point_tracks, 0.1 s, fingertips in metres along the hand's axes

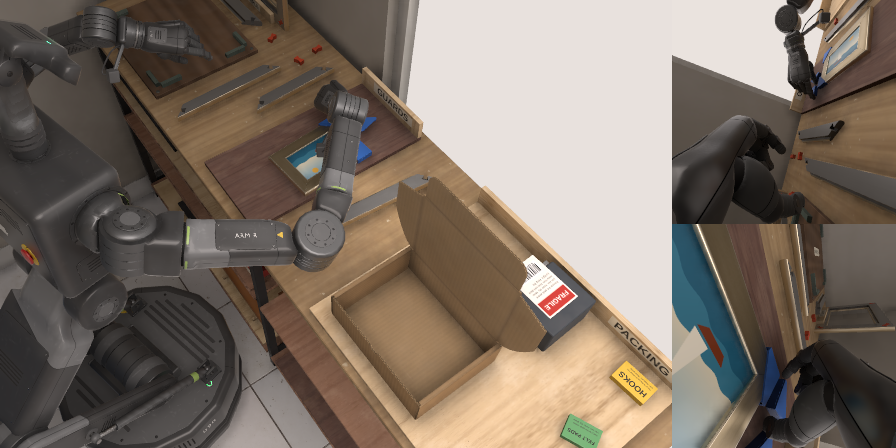R 15 -268 1538, 40 4 92, -76 -54 36, 34, tips 15 13 124, 15 80 126, 6 43 74, -10 40 66, -21 39 60. L -327 -385 1488, 40 10 91, -92 2 40, 34, tips 15 -13 124, 15 -81 125, 6 -43 75, -10 -40 66, -22 -39 59. Base. Camera 1158, 0 -55 -83
0: (320.2, 100.5, 1.428)
1: (349.8, 116.9, 1.528)
2: (332.6, 106.1, 1.547)
3 thumb: (0.015, 0.013, 0.124)
4 index: (0.015, 0.080, 0.126)
5 middle: (0.006, 0.043, 0.074)
6 ring: (-0.010, 0.040, 0.066)
7 little: (-0.021, 0.039, 0.060)
10: (161.0, 39.0, 1.378)
11: (184.9, 59.0, 1.498)
12: (204.2, 56.2, 1.477)
13 thumb: (0.015, -0.013, 0.124)
14 index: (0.015, -0.081, 0.125)
15 middle: (0.006, -0.043, 0.075)
16 ring: (-0.010, -0.040, 0.066)
17 little: (-0.022, -0.039, 0.059)
base: (0.000, 0.000, 0.000)

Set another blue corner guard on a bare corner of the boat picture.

0: (320.1, 100.3, 1.427)
1: (349.0, 116.2, 1.528)
2: (333.2, 106.4, 1.546)
3 thumb: (0.015, 0.017, 0.124)
4 index: (0.015, 0.076, 0.126)
10: (160.9, 38.9, 1.378)
11: (184.8, 58.9, 1.498)
12: (204.1, 56.0, 1.477)
15 middle: (0.006, -0.043, 0.074)
17 little: (-0.021, -0.039, 0.059)
